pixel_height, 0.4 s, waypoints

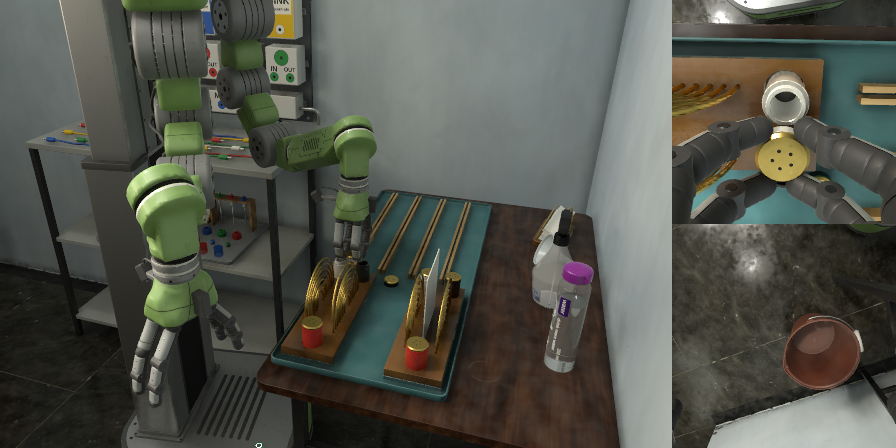R -210 544 644, 0 100 0, 61 0 79, 126, tips 18 -74 147, 18 74 147, -18 74 147, -18 -74 147. L 33 609 1073, 0 100 0, 33 0 94, 11, tips 19 13 146, 18 -14 146, -18 -12 145, -18 9 146. Base. Camera 698, 0 45 89, 100 1 0

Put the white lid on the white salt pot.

R190362155i500500500m500500500 L347251089508500525489t500496499i500509497m500505498r500493497 B500500500
